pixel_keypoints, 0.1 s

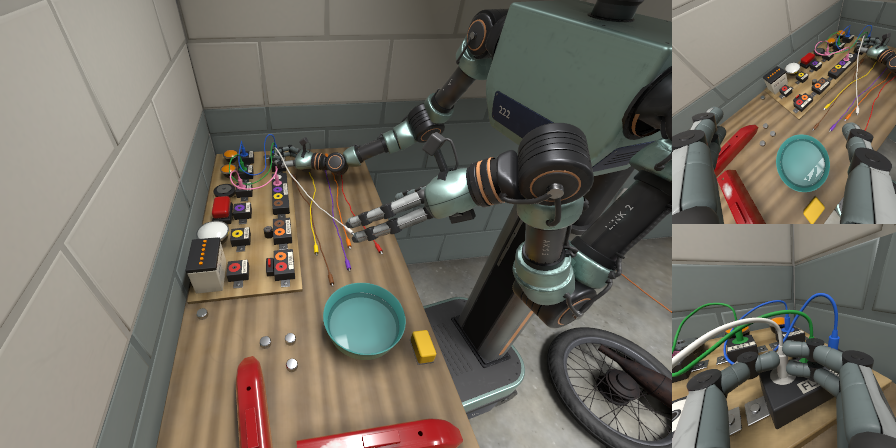R -220 -246 1220, -96 -17 23, 28 -64 71, 3, tips 0 -13 130, 12 7 130, -12 9 132. L 75 -20 536, -73 20 66, 57 -37 74, 126, tips 0 75 145, 12 -74 147, -12 -74 147. Base. Camera 710, 2 -74 -67

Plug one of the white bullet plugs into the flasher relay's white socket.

R472408509440405514441402508t500522483i500482488m500481487 L616449503564458502520505503 B500500500
